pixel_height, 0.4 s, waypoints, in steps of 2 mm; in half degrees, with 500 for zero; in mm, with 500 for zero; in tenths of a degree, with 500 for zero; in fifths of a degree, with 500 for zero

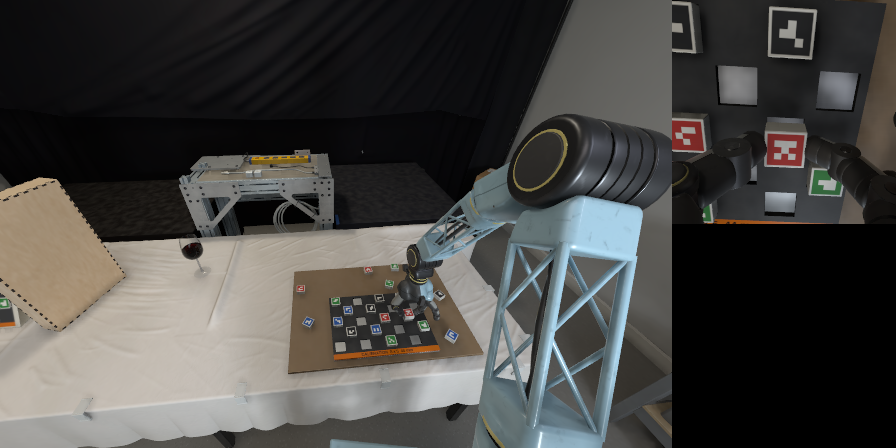R 270 783 543, 0 100 -1, 100 0 10, 28, tips 0 -26 175, 30 95 176, 0 25 178, -30 96 176. Base. Head 5 35. Camera 1583, 0 58 82, 100 0 0

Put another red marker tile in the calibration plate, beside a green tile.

R407312394501500500485t500516494i500500500m500474490r500500500 B500500500
